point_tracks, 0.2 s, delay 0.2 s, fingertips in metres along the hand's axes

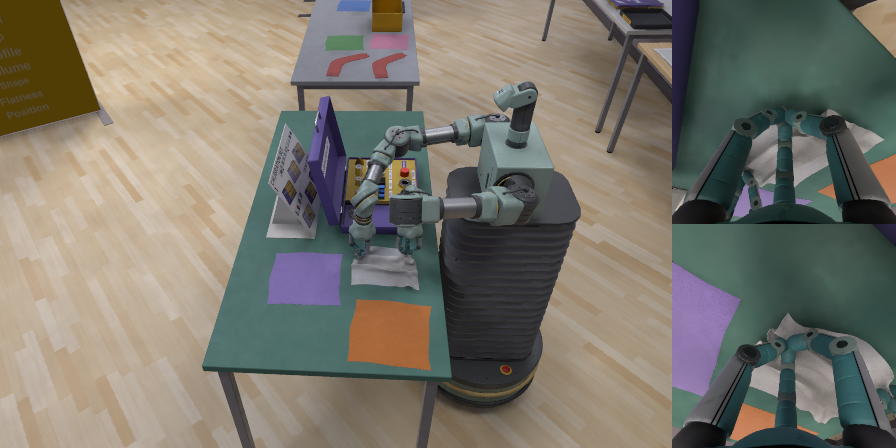R 92 103 1896, -2 77 63, 100 6 -4, 0, tips 0 0 146, 11 7 138, -3 8 148. L 262 96 1885, 1 76 65, 84 34 -41, 1, tips 0 10 146, 6 -2 148, -8 -3 146. Base. Camera 1354, -4 -75 -66
0: (361.6, 225.9, 1.820)
1: (357.1, 250.8, 1.897)
2: (362.5, 251.1, 1.896)
3 thumb: (0.000, 0.000, 0.146)
4 index: (0.011, 0.007, 0.138)
5 middle: (-0.003, 0.008, 0.148)
10: (409.2, 224.2, 1.808)
11: (408.9, 250.1, 1.881)
12: (403.8, 248.0, 1.890)
13 thumb: (0.000, 0.010, 0.146)
14 index: (0.006, -0.002, 0.148)
15 middle: (-0.008, -0.003, 0.146)
base: (0.000, 0.000, 0.000)

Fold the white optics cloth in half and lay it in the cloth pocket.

0: (361.4, 223.6, 1.813)
1: (353.0, 248.4, 1.890)
2: (366.3, 249.2, 1.888)
3 thumb: (0.000, 0.028, 0.123)
4 index: (-0.002, -0.001, 0.131)
5 middle: (0.032, -0.019, 0.111)
10: (409.2, 224.2, 1.808)
11: (413.8, 252.0, 1.873)
12: (399.0, 246.1, 1.898)
13 thumb: (0.000, -0.018, 0.126)
14 index: (-0.030, 0.018, 0.111)
15 middle: (0.027, 0.016, 0.114)
